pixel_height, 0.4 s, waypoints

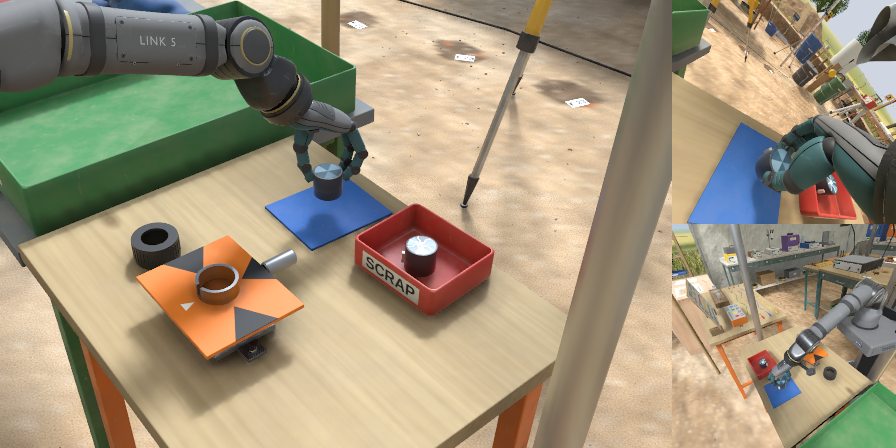R -7 553 820, 0 100 0, 95 0 30, 31, tips 13 16 104, 18 59 105, 3 61 105. Base. Camera 616, 0 61 79, 100 -1 0

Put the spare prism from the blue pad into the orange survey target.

R301166106499427502485t500521495i499487497m501492498 B500500500
